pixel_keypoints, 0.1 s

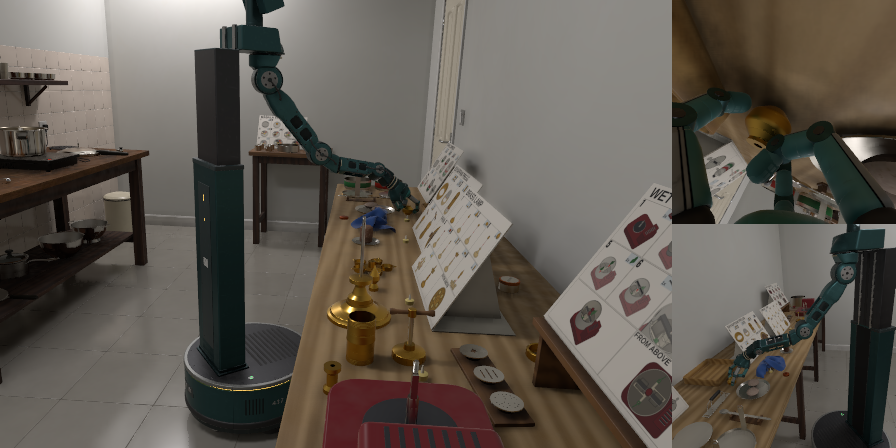R 303 -53 2212, 30 72 62, -91 1 42, 57, tips 0 -44 146, -19 -11 99, -39 22 153. Base. Camera 535, 4 -96 -26

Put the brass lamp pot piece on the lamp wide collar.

R561450500574480501560481499t500512499i500500500m510494501 B500500500
